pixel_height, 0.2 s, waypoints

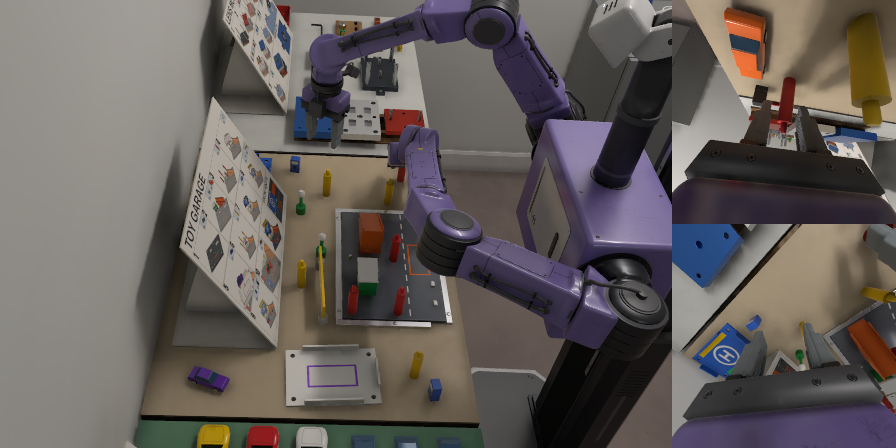R 25 935 1248, 0 100 0, 87 0 -49, 52. L 215 1006 1258, -1 74 67, -100 0 -2, 36. Base. Camera 1058, 4 69 72, 100 -6 0

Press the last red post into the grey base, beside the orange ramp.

R323136123 L402164046500500500464 B500500500
